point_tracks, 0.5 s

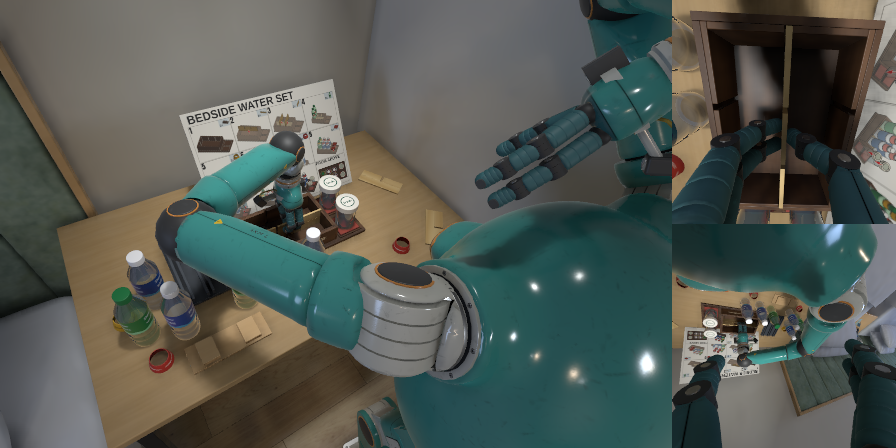R 185 -66 416, -69 41 60, -44 42 -80, 126, tips 0 -75 146, 12 74 147, -12 74 147. L -121 -1 950, -9 66 75, -53 -66 52, 1, tips 0 9 145, 12 -9 146, -12 -8 147. Base. Camera 775, 9 -66 -75
0: (627.7, 96.8, 0.344)
1: (507.4, 146.4, 0.474)
2: (496.4, 185.7, 0.358)
3: (0.000, -0.075, 0.146)
4: (0.012, 0.074, 0.147)
5: (-0.012, 0.074, 0.147)
10: (286.6, 187.9, 0.860)
11: (285.2, 219.8, 0.956)
12: (289.0, 225.2, 0.945)
13: (0.000, 0.009, 0.145)
14: (0.012, -0.009, 0.146)
15: (-0.012, -0.008, 0.147)
base: (0.000, 0.000, 0.000)

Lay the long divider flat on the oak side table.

0: (628.3, 96.6, 0.344)
1: (507.7, 146.3, 0.474)
2: (496.7, 185.7, 0.357)
10: (286.4, 176.4, 0.834)
11: (285.1, 210.4, 0.929)
12: (288.9, 215.7, 0.919)
13: (0.000, -0.003, 0.139)
14: (0.012, 0.001, 0.142)
15: (-0.012, 0.002, 0.143)
